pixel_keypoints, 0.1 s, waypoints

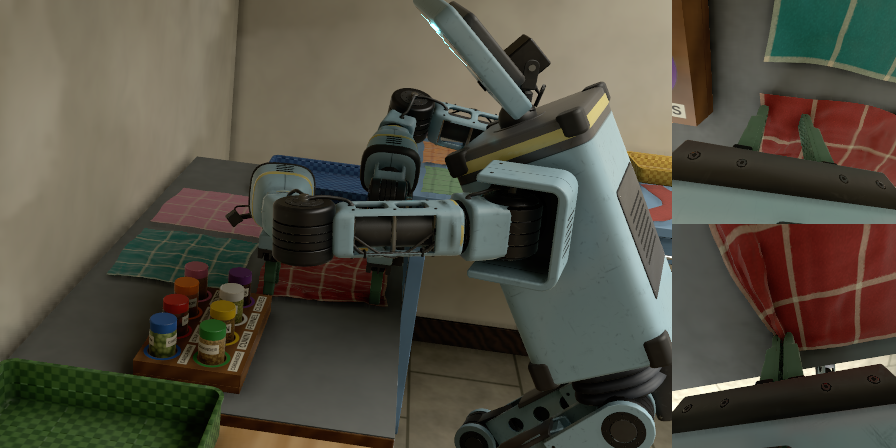R 77 144 1648, -10 93 35, 9 -34 94, 2. L -128 116 1646, -12 93 35, 11 -34 93, 40. Base. Camera 720, 11 -93 -35

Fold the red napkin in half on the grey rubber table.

R544523499537611498538602501 L440506502437580501432599501 B500499500
